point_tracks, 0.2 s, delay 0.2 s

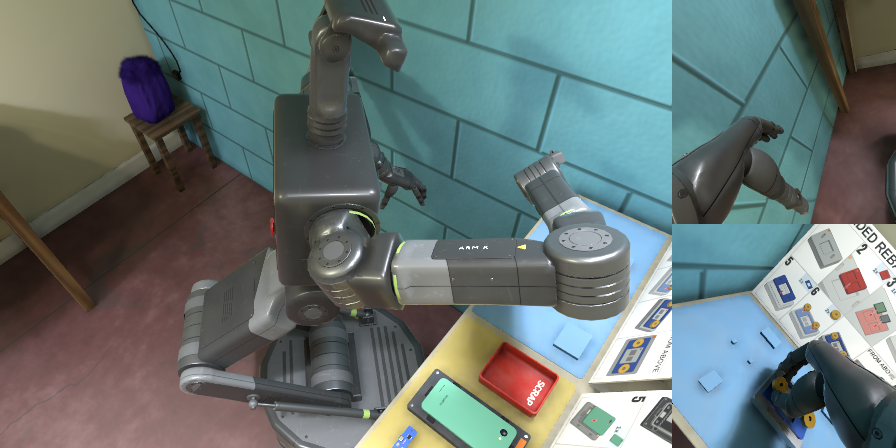R 482 66 1008, 8 65 76, 91 26 -32, 16, tips 15 29 124, 24 60 125, 6 61 125, -10 43 56, -22 42 51. L 196 -61 1466, 9 66 75, -99 12 1, 96, tips 15 12 123, 21 -106 124, 4 -106 125, -13 -107 122, -28 -104 102. Base. Camera 1688, -9 -65 -75
0: (590.7, 216.3, 0.917)
1: (563.3, 252.9, 1.013)
2: (582.2, 257.8, 1.002)
3: (0.015, 0.029, 0.124)
4: (0.024, 0.060, 0.125)
5: (0.006, 0.061, 0.125)
6: (-0.010, 0.043, 0.056)
7: (-0.022, 0.042, 0.051)
10: (401.9, 172.6, 1.376)
11: (381.8, 204.8, 1.466)
12: (420.9, 200.1, 1.465)
13: (0.015, 0.012, 0.123)
14: (0.021, -0.106, 0.124)
15: (0.004, -0.106, 0.125)
16: (-0.013, -0.107, 0.122)
17: (-0.028, -0.104, 0.102)
base: (0.000, 0.000, 0.000)

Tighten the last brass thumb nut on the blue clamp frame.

0: (590.6, 216.9, 0.916)
1: (568.5, 252.8, 1.013)
2: (576.5, 259.8, 1.000)
3: (0.016, 0.049, 0.118)
4: (0.022, 0.050, 0.122)
5: (0.006, 0.054, 0.122)
6: (-0.010, 0.043, 0.055)
7: (-0.021, 0.042, 0.051)
10: (402.0, 172.5, 1.376)
11: (381.9, 204.7, 1.466)
12: (421.0, 200.0, 1.465)
